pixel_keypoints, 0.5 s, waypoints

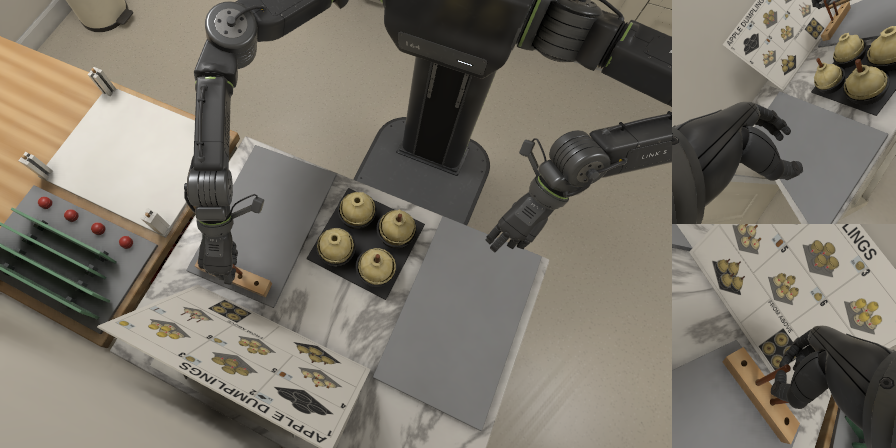R -210 91 963, 5 37 93, -10 93 -37, 0, tips 15 29 90, 16 46 92, 5 37 58, -8 33 52, -17 33 47. L 317 17 898, 5 37 93, 71 -66 23, 39, tips 12 -13 105, 20 -65 106, 5 -65 106, -8 -34 56, -18 -33 50. Base. Camera 1017, -5 -37 -93

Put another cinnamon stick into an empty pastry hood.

R430491451442523455441533457t501503498i500497498m500500498r500500497l500500498 L685474500674498499656526501t500500500l501500499 B500500500
